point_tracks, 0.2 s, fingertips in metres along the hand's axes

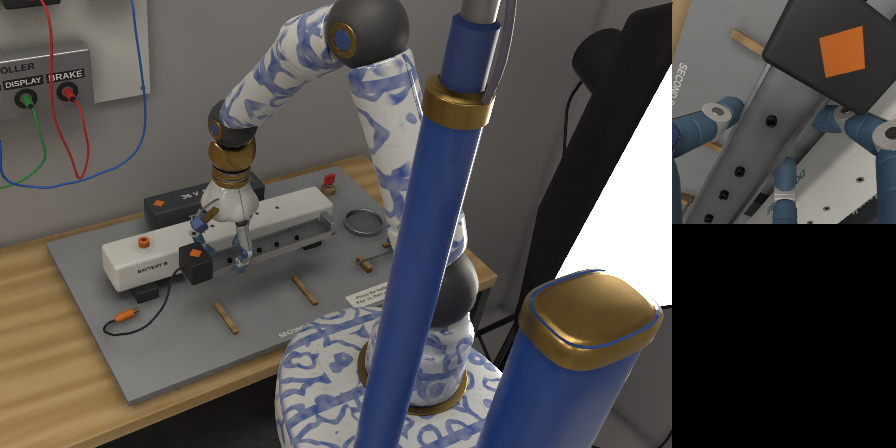R -182 46 1287, -11 79 61, -56 -56 61, 50, tips 0 -40 147, 25 16 145, -25 16 145. Base. Camera 1797, 11 -78 -61
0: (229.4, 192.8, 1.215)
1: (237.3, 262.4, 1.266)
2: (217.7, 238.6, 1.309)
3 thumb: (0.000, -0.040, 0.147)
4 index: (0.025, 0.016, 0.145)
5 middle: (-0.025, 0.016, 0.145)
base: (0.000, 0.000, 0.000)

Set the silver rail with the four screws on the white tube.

0: (225.6, 179.4, 1.232)
1: (231.1, 245.8, 1.289)
2: (216.2, 227.8, 1.322)
3 thumb: (0.000, -0.022, 0.142)
4 index: (0.024, 0.003, 0.143)
5 middle: (-0.024, 0.004, 0.143)
